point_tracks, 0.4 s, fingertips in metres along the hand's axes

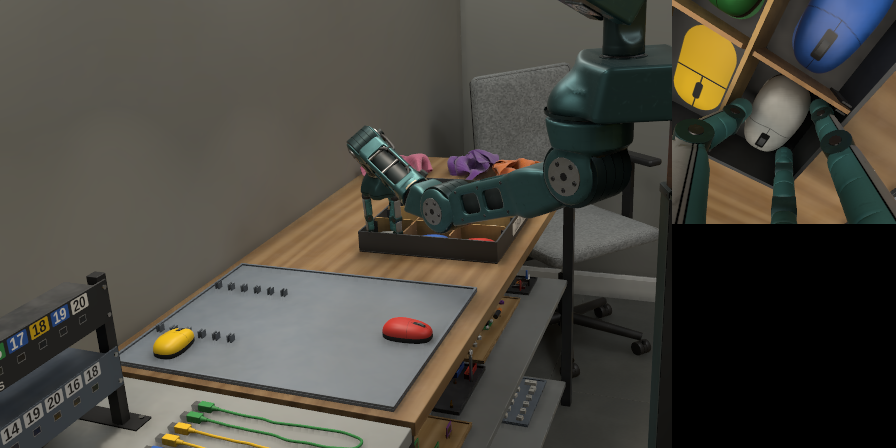R 117 15 1960, 11 91 40, -39 41 -83, 62, tips 0 -43 159, 33 19 164, -32 19 164. Base. Camera 701, -7 -94 -32
0: (381.3, 180.8, 1.912)
1: (392.2, 222.4, 1.994)
2: (380.1, 237.5, 1.926)
3 thumb: (0.000, -0.043, 0.159)
4 index: (0.033, 0.019, 0.164)
5 middle: (-0.032, 0.019, 0.164)
base: (0.000, 0.000, 0.000)

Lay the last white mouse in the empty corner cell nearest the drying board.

0: (380.6, 170.2, 1.904)
1: (391.5, 212.4, 1.986)
2: (379.3, 227.2, 1.918)
4 index: (0.033, 0.018, 0.164)
5 middle: (-0.032, 0.018, 0.164)
